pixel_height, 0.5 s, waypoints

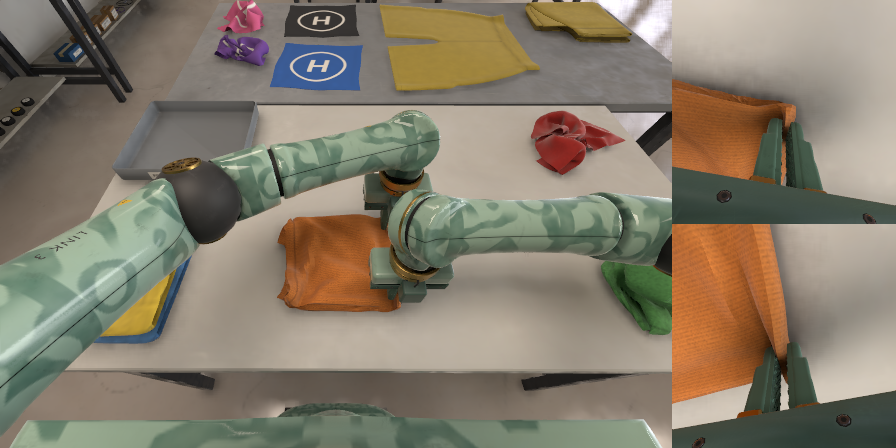R 105 483 183, 0 100 1, 100 0 0, 8. L 105 485 329, 0 100 0, 100 0 1, 6. Base. Head 0 56. Camera 511, 0 83 56, 100 0 0

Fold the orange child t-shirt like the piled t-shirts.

R393283066499500500499 L384210065500500500495 B500500500 E500500
